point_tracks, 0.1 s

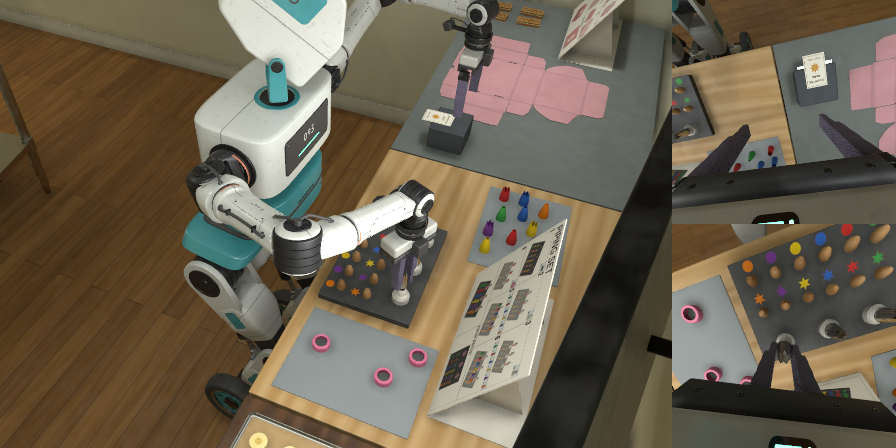R 153 130 1466, -3 70 71, 76 -45 47, 26. L 356 -340 1736, -2 70 71, 44 -63 64, 128. Base. Camera 1223, 2 -70 -71
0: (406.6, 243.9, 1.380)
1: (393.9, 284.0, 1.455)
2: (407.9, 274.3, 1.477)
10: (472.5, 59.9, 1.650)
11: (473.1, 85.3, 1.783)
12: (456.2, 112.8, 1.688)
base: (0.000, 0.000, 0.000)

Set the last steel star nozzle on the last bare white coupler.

0: (407.6, 244.9, 1.385)
1: (399.0, 282.0, 1.466)
2: (405.1, 277.8, 1.475)
10: (472.5, 59.9, 1.650)
11: (473.1, 85.4, 1.782)
12: (456.2, 112.8, 1.688)
